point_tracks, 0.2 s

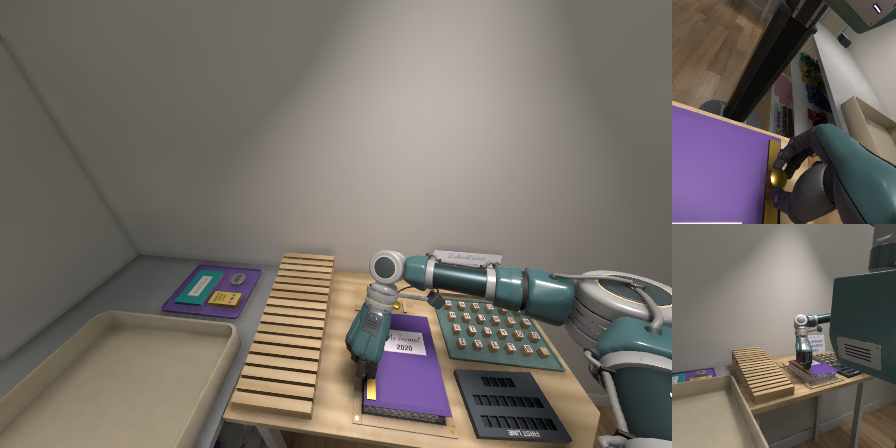R 78 308 497, 0 83 55, -47 49 -74, 16, tips 13 31 123, 24 63 125, 6 60 124, -10 40 62, -21 39 56. Base. Camera 605, 0 -84 -55
0: (375.3, 331.2, 0.431)
1: (372.8, 354.3, 0.510)
2: (367.1, 369.5, 0.484)
3: (0.013, 0.031, 0.123)
4: (0.024, 0.063, 0.125)
5: (0.006, 0.060, 0.124)
6: (-0.010, 0.040, 0.062)
7: (-0.021, 0.039, 0.056)
base: (0.000, 0.000, 0.000)

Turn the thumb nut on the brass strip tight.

0: (376.1, 331.8, 0.430)
1: (374.6, 359.7, 0.501)
2: (367.2, 365.0, 0.492)
3: (0.018, 0.049, 0.117)
4: (0.022, 0.053, 0.122)
5: (0.006, 0.052, 0.121)
6: (-0.010, 0.040, 0.059)
7: (-0.021, 0.039, 0.054)
